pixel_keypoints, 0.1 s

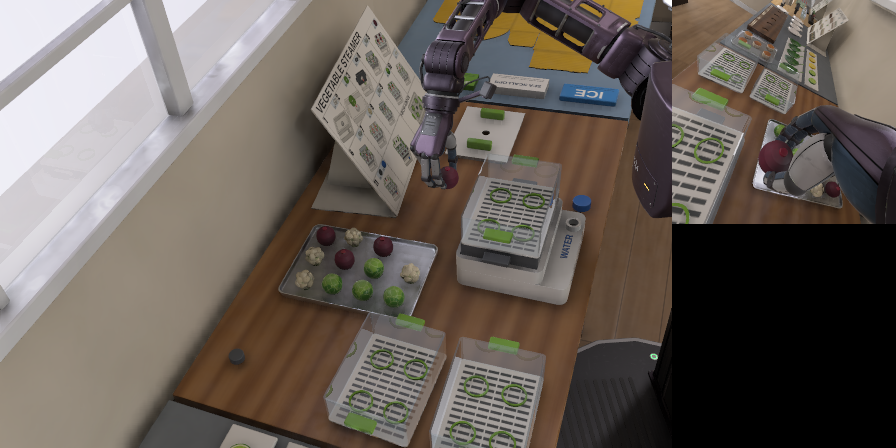R 196 -87 1324, 31 72 62, -59 66 -47, 32, tips 12 16 104, 20 61 105, 5 60 105, -9 35 48, -18 35 43. Base. Camera 1057, -13 -73 -67

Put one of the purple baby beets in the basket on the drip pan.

R626336493642405495636426497t502513498i499492498m500496499r500500500l501499501
